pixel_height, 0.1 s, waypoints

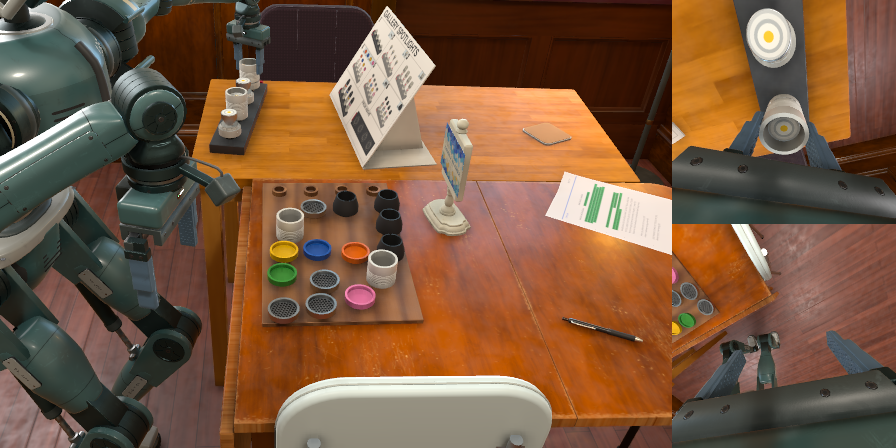R -172 518 628, 1 100 0, -20 0 -98, 110. L -203 751 1790, 1 100 1, -90 0 43, 54. Base. Camera 838, 3 58 81, 100 -5 0

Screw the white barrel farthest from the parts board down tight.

R168264319500500501500 L249066088500476500507 B500500500
